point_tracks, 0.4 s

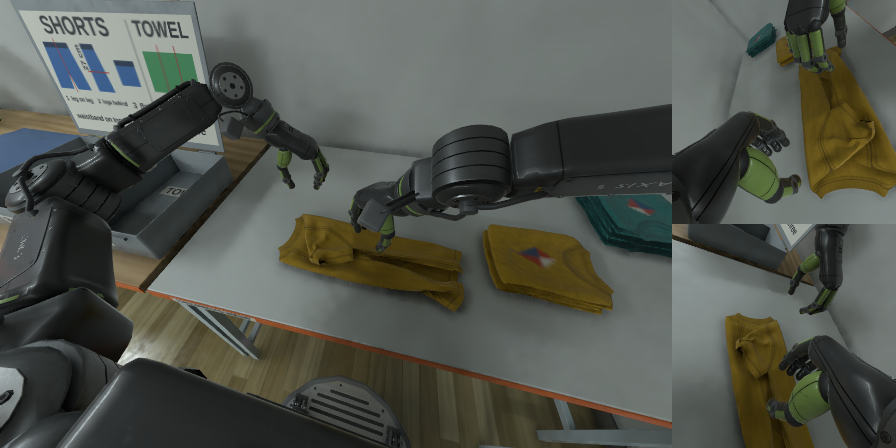R 63 22 418, 1 69 73, -54 -61 58, 42, tips 15 18 124, 21 76 125, 4 76 125, -13 76 121, -28 77 109. L -74 -94 520, 1 68 73, -100 4 -3, 42, tips 15 -19 124, 21 -75 125, 4 -75 125, -13 -76 121, -27 -78 109. Base. Camera 460, 0 -68 -73
0: (377.0, 182.1, 0.331)
1: (379.7, 246.0, 0.400)
2: (358.8, 224.5, 0.436)
3: (0.015, 0.018, 0.124)
4: (0.021, 0.076, 0.125)
5: (0.004, 0.076, 0.125)
6: (-0.013, 0.076, 0.121)
7: (-0.028, 0.077, 0.109)
10: (296.1, 131.7, 0.432)
11: (289.7, 182.8, 0.519)
12: (316.4, 181.8, 0.521)
13: (0.015, -0.019, 0.124)
14: (0.021, -0.075, 0.125)
15: (0.004, -0.075, 0.125)
16: (-0.013, -0.076, 0.121)
17: (-0.027, -0.078, 0.109)
base: (0.000, 0.000, 0.000)

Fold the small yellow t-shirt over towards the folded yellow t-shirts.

0: (330.6, 183.8, 0.350)
1: (342.3, 243.5, 0.420)
2: (322.1, 224.8, 0.454)
7: (-0.027, 0.078, 0.109)
10: (293.2, 137.5, 0.446)
11: (287.8, 185.3, 0.536)
12: (313.4, 186.5, 0.532)
13: (0.015, -0.018, 0.124)
